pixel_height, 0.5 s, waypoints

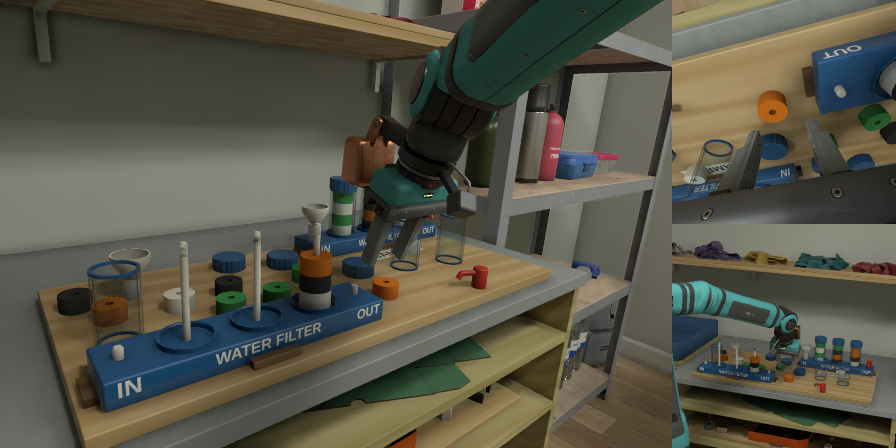R 77 182 571, -23 93 29, -79 -1 -62, 47. Camera 267, 1 25 97, 100 -5 0

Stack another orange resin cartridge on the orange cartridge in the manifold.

R387280040500500499500
